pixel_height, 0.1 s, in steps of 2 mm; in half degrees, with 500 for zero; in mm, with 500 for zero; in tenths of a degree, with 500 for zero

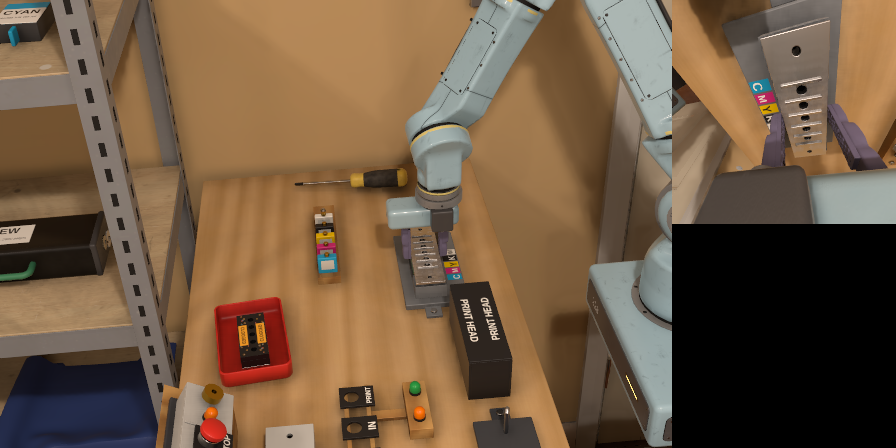R 104 847 1139, 0 100 0, -100 0 -5, 43. Base. Camera 1755, -4 57 82, 100 7 0

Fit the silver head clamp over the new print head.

R437248452500500500491 B500500500
